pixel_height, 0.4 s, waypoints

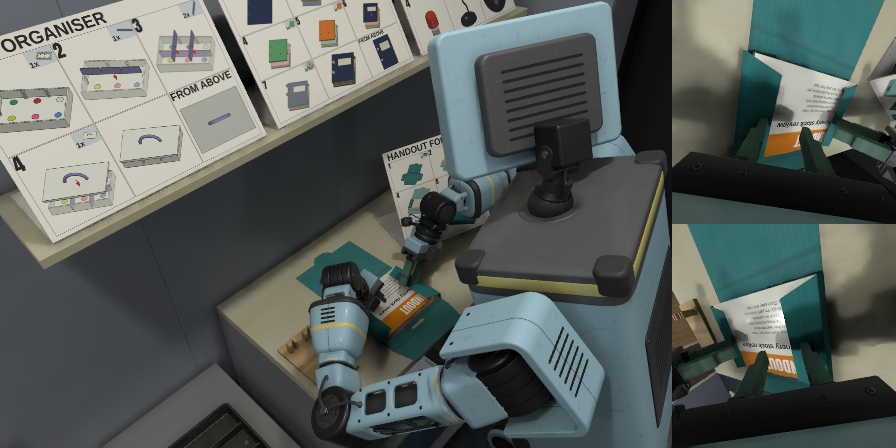R 129 1012 985, -37 86 -35, 62 51 60, 45. L 35 1014 898, 36 86 35, 62 -50 61, 45. Base. Camera 1063, -4 63 77, 100 6 0

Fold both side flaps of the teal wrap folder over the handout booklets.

R409279051500500500501 L375308043500500500501 B500500500
